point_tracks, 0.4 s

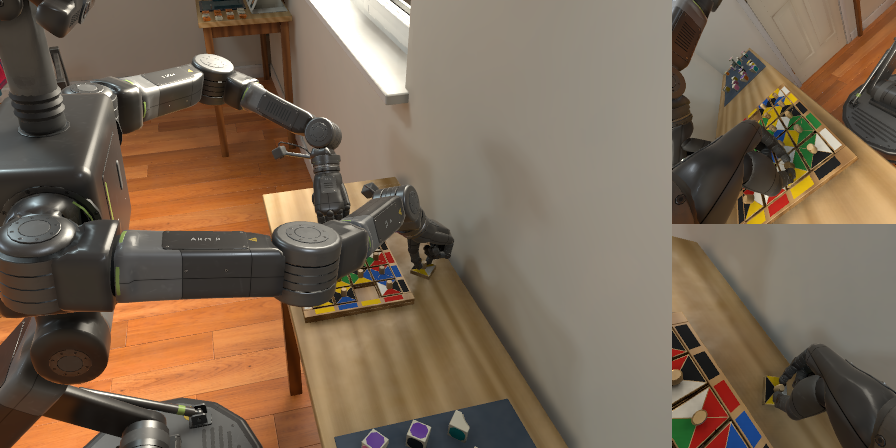R 188 80 1172, 1 81 59, 82 -35 46, 4, tips 15 34 124, 15 62 125, 6 43 74, -10 41 66, -22 39 59. L -26 22 1241, 1 81 58, -13 -58 81, 2, tips 15 -34 124, 16 -57 125, 6 -45 65, -10 -42 58, -22 -42 52. Base. Camera 781, -1 -81 -58
0: (427.8, 214.6, 1.102)
1: (418.7, 262.6, 1.167)
2: (426.8, 258.5, 1.178)
3: (0.015, 0.034, 0.124)
4: (0.015, 0.062, 0.125)
5: (0.006, 0.043, 0.074)
6: (-0.010, 0.041, 0.066)
7: (-0.022, 0.039, 0.059)
10: (322.1, 187.6, 1.171)
11: (322.9, 229.7, 1.250)
12: (324.1, 235.5, 1.232)
13: (0.015, -0.034, 0.124)
14: (0.016, -0.057, 0.125)
15: (0.006, -0.045, 0.065)
16: (-0.010, -0.042, 0.058)
17: (-0.022, -0.042, 0.052)
base: (0.000, 0.000, 0.000)

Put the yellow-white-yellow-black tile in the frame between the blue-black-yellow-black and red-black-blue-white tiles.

0: (427.7, 213.8, 1.101)
1: (419.1, 261.6, 1.166)
2: (426.3, 258.0, 1.176)
3: (0.015, 0.037, 0.123)
4: (0.015, 0.058, 0.125)
5: (0.006, 0.044, 0.074)
6: (-0.010, 0.041, 0.065)
7: (-0.021, 0.039, 0.059)
10: (322.2, 187.2, 1.170)
11: (323.0, 228.8, 1.251)
12: (324.4, 235.7, 1.230)
13: (0.015, -0.031, 0.125)
14: (0.015, -0.060, 0.126)
16: (-0.010, -0.041, 0.058)
17: (-0.021, -0.041, 0.053)
